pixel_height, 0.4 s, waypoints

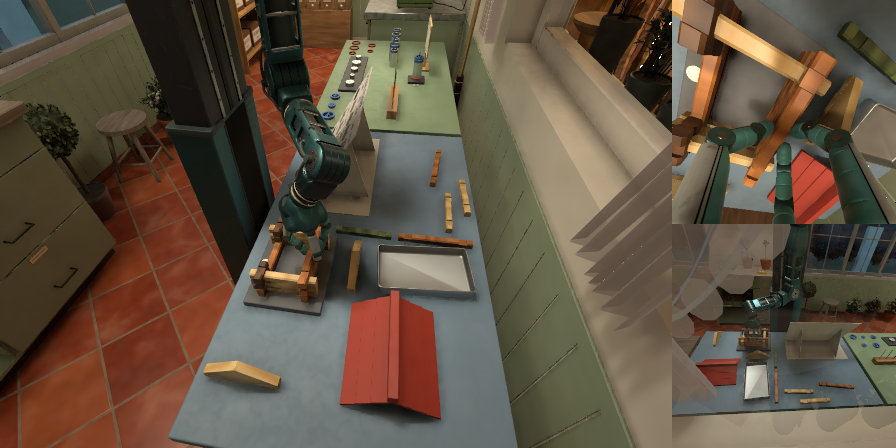R -65 575 483, 12 99 -5, 97 -13 -20, 21, tips 0 -22 153, 14 8 152, -15 9 151. Base. Camera 666, -2 71 70, 100 3 0

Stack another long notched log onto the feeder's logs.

R312250090500500500485t500506498i498496499m500496499 B500500500
